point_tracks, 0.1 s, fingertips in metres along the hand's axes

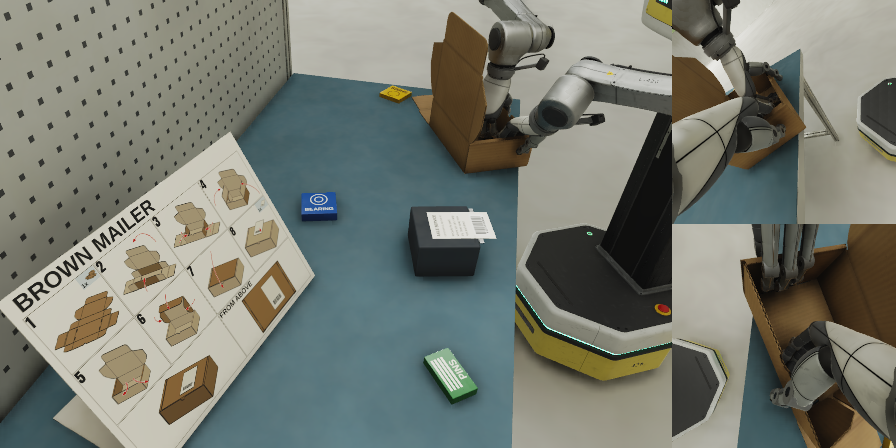R 421 -251 1349, 38 39 84, -59 80 -10, 33, tips 14 20 134, 24 69 134, 6 69 133, -11 71 131. L 422 -139 1192, -1 77 64, 17 63 -75, 3, tips 26 -84 118, 29 -105 132, 6 -103 141, -18 -102 134. Base. Camera 1540, 0 -77 -63
0: (492.1, 98.4, 1.249)
1: (503.9, 117.8, 1.352)
2: (492.4, 133.8, 1.347)
3 thumb: (0.014, 0.020, 0.134)
4 index: (0.024, 0.069, 0.134)
5 middle: (0.006, 0.069, 0.133)
6 ring: (-0.011, 0.071, 0.131)
10: (533.6, 114.7, 1.115)
11: (522.6, 164.8, 1.184)
12: (518.1, 159.2, 1.201)
13 thumb: (0.026, -0.084, 0.118)
14 index: (0.029, -0.105, 0.132)
15 middle: (0.006, -0.103, 0.141)
16 ring: (-0.018, -0.102, 0.134)
base: (0.000, 0.000, 0.000)

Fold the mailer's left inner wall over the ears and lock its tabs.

0: (490.8, 101.4, 1.254)
1: (503.7, 119.3, 1.357)
2: (492.1, 136.4, 1.352)
3 thumb: (0.014, 0.023, 0.134)
4 index: (0.024, 0.073, 0.135)
5 middle: (0.007, 0.076, 0.135)
10: (530.1, 123.8, 1.133)
11: (520.5, 173.1, 1.199)
12: (516.5, 168.5, 1.215)
13 thumb: (0.028, -0.094, 0.110)
14 index: (0.028, -0.097, 0.133)
15 middle: (0.006, -0.095, 0.141)
16 ring: (-0.017, -0.094, 0.135)
base: (0.000, 0.000, -0.001)
